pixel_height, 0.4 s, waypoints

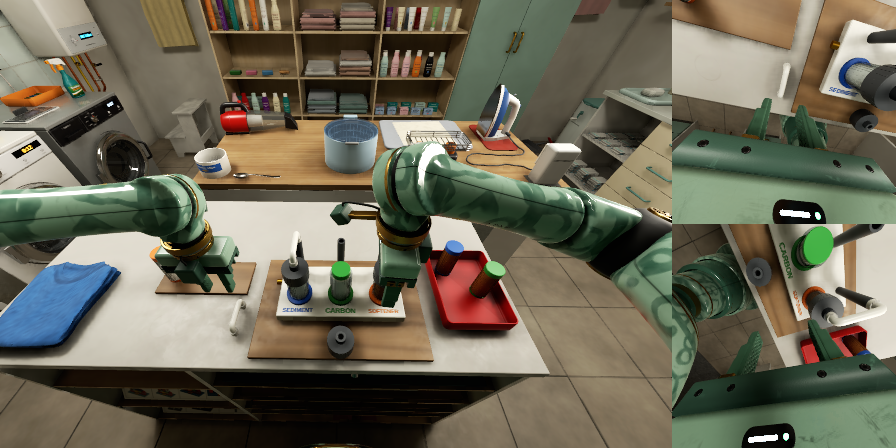R 89 373 234, 1 100 0, 11 0 99, 65. L -229 429 260, 0 100 0, 100 0 -2, 35. Base. Head 0 45. Camera 590, 0 71 71, 100 0 0

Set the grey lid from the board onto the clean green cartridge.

R345314146500484501500 L229304079500500499500 B500500500 E499500
